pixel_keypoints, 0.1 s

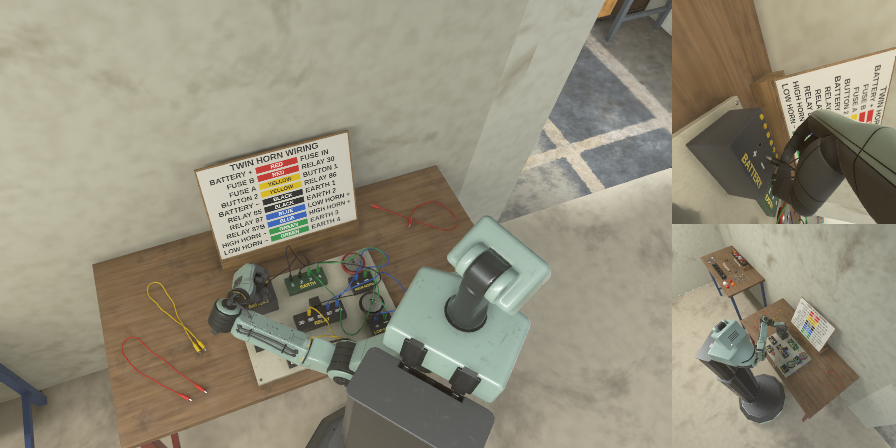R -208 187 1639, 59 19 79, -36 -81 46, 0, tips 22 43 128, 25 66 131, 9 54 76, -13 52 67. Base. Camera 1574, 3 -56 -83

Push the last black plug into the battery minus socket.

R400586500431598499428585501t501505498i500495497m500500499r500500500 B500500500
